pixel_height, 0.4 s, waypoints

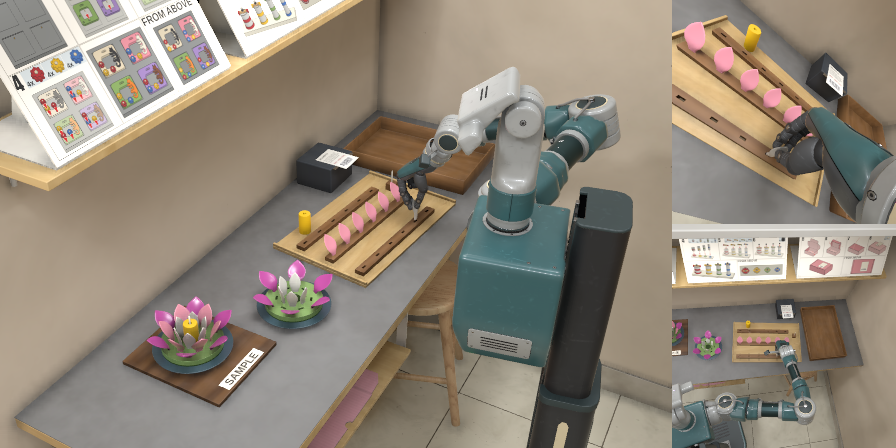R 192 1056 1661, 11 99 -8, -83 14 54, 0, tips 15 40 123, 25 51 125, 5 52 125, -10 40 60, -21 40 54. Base. Camera 1125, 0 56 83, 100 0 0

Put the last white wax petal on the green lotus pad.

R413198082t502518492i496490495m500491495r500501497l500501498 B500500500
